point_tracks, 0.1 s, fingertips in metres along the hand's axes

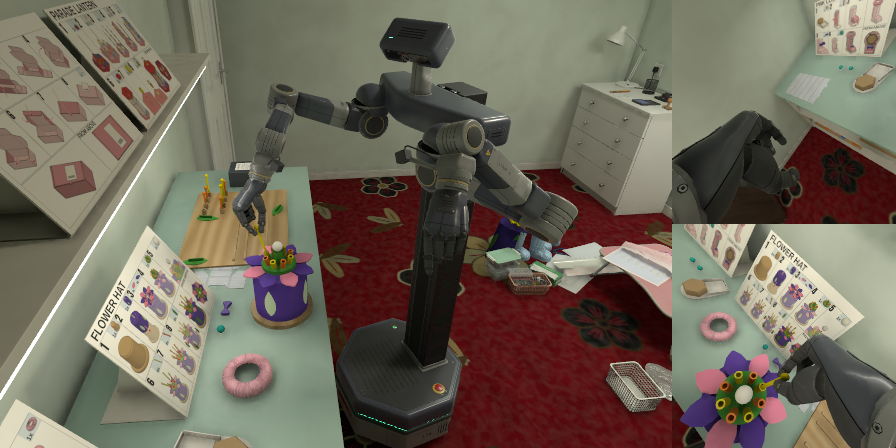R -213 16 1204, 25 88 41, -87 39 -31, 0, tips 16 39 124, 16 56 125, 6 45 65, -10 42 58, -22 41 53. L 185 69 861, -1 85 53, 31 -50 81, 26, tips 15 -18 125, 15 -75 126, 6 -44 74, -10 -40 66, -22 -39 60. Base. Camera 1730, 0 -85 -53
0: (241.7, 188.6, 1.155)
1: (259.9, 227.4, 1.207)
2: (253.1, 230.3, 1.201)
3 thumb: (0.016, 0.039, 0.124)
4 index: (0.016, 0.056, 0.125)
5 middle: (0.006, 0.045, 0.065)
6 ring: (-0.010, 0.042, 0.058)
7 little: (-0.022, 0.041, 0.053)
10: (438.3, 204.6, 0.798)
11: (431.9, 251.9, 0.880)
12: (428.7, 265.3, 0.843)
13 thumb: (0.015, -0.018, 0.125)
14 index: (0.015, -0.075, 0.126)
15 middle: (0.006, -0.044, 0.074)
16 ring: (-0.010, -0.040, 0.066)
17 little: (-0.022, -0.039, 0.060)
base: (0.000, 0.000, 0.000)

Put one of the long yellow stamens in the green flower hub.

0: (241.7, 188.6, 1.155)
1: (259.9, 227.4, 1.207)
2: (253.1, 230.3, 1.200)
3 thumb: (0.015, 0.036, 0.124)
4 index: (0.016, 0.059, 0.125)
7 little: (-0.021, 0.040, 0.053)
10: (438.2, 204.5, 0.798)
11: (431.8, 251.8, 0.880)
12: (428.7, 265.3, 0.842)
14 index: (0.015, -0.075, 0.125)
